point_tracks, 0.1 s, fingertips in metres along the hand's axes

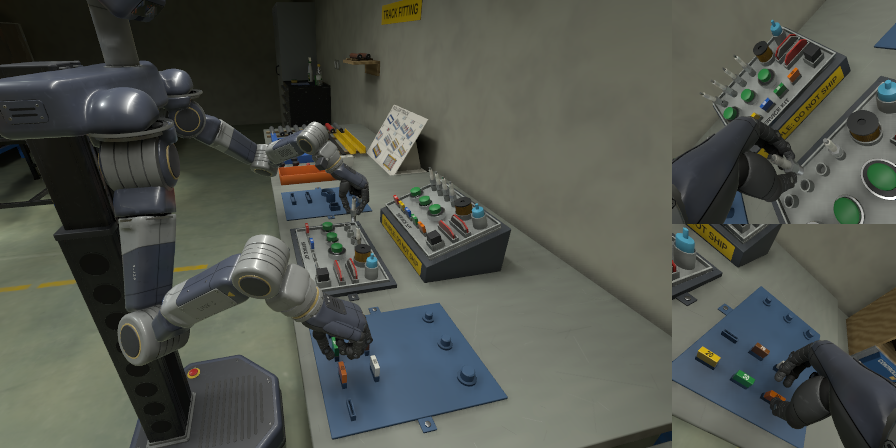R 8 222 604, 1 88 47, 98 -11 18, 20, tips 15 29 124, 23 64 125, 7 64 125, -10 40 66, -21 39 59. L 53 -43 1015, 2 88 48, -100 1 2, 9, tips 14 -32 124, 24 -59 125, 7 -54 125, -10 -43 56, -22 -42 51. Base. Camera 544, -1 -88 -47
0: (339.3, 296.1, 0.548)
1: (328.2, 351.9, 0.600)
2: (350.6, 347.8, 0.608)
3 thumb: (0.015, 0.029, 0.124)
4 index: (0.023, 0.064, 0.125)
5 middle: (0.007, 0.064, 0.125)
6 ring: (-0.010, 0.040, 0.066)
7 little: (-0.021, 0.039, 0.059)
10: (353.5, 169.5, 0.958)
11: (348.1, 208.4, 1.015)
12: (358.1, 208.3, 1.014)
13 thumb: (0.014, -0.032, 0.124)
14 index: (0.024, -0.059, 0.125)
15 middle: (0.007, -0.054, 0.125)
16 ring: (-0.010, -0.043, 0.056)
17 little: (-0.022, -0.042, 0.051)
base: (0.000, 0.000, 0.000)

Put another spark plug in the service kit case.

0: (340.6, 305.0, 0.539)
1: (329.3, 360.9, 0.592)
2: (352.0, 356.7, 0.599)
4 index: (0.024, 0.064, 0.125)
6 ring: (-0.010, 0.040, 0.065)
10: (353.7, 180.1, 0.951)
11: (349.9, 218.7, 1.008)
12: (356.8, 218.6, 1.008)
13 thumb: (0.016, -0.044, 0.121)
14 index: (0.022, -0.051, 0.123)
15 middle: (0.006, -0.050, 0.123)
17 little: (-0.021, -0.041, 0.052)
